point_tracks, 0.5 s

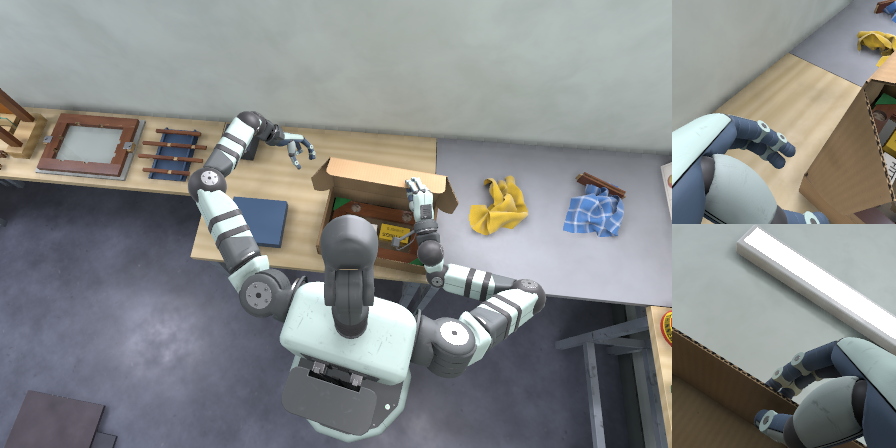R 210 -107 1189, -23 -64 73, 7 -76 -65, 12, tips 13 29 104, 21 53 106, 6 53 105, -9 36 49. L -98 -199 1314, 41 82 39, -60 57 -56, 50, tips 12 -8 104, 20 -70 105, 5 -70 105, -8 -33 56. Base. Camera 1397, -4 -38 -92
0: (424.9, 211.8, 1.101)
1: (407.7, 190.1, 1.199)
2: (409.7, 181.0, 1.178)
3: (0.013, 0.029, 0.104)
4: (0.021, 0.053, 0.106)
5: (0.006, 0.053, 0.105)
6: (-0.009, 0.036, 0.049)
10: (286.6, 125.2, 1.267)
11: (296.9, 165.4, 1.294)
12: (311.0, 154.7, 1.334)
13: (0.012, -0.008, 0.104)
14: (0.020, -0.070, 0.105)
15: (0.005, -0.070, 0.105)
16: (-0.008, -0.033, 0.056)
base: (0.000, 0.000, 0.000)

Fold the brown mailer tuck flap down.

0: (424.8, 211.8, 1.101)
1: (406.4, 195.3, 1.211)
2: (410.9, 175.4, 1.166)
3: (0.013, 0.009, 0.104)
4: (0.020, 0.071, 0.105)
5: (0.006, 0.073, 0.105)
6: (-0.008, 0.034, 0.057)
10: (286.6, 125.2, 1.267)
11: (296.8, 165.4, 1.294)
12: (311.0, 154.6, 1.334)
16: (-0.008, -0.034, 0.055)
